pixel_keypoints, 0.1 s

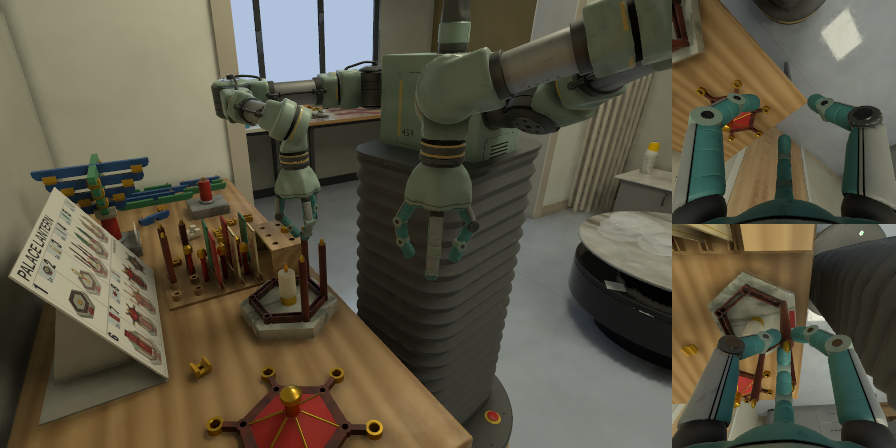R -75 17 853, 6 91 41, 100 -4 -7, 14, tips 0 -13 146, 15 9 147, -13 7 147. L 146 51 586, 2 91 42, 96 -13 25, 62, tips 0 39 147, 33 -20 147, -34 -19 147. Base. Camera 532, -2 -91 -41

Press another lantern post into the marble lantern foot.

R456407481452487483471485482t500492500i506504499m494504500 L601436500619542500569554499t500500500i500500500m500500500 B500500500
